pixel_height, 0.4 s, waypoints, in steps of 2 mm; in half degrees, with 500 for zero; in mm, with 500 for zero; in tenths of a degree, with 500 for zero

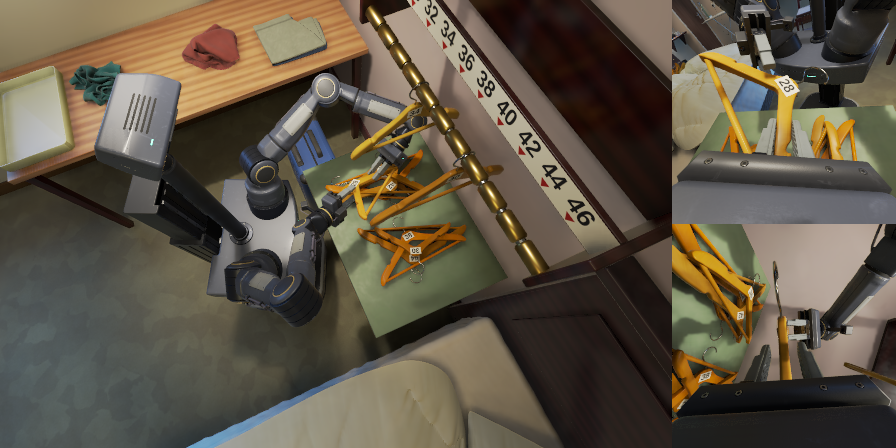R 12 988 441, 65 27 71, -7 -90 42, 38. L 90 1010 522, -61 49 -62, -48 38 79, 21. Base. Camera 1966, -4 95 32, 100 4 0

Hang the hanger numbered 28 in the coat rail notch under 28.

R355190486500500500462 L373174478500500500479 B500500500
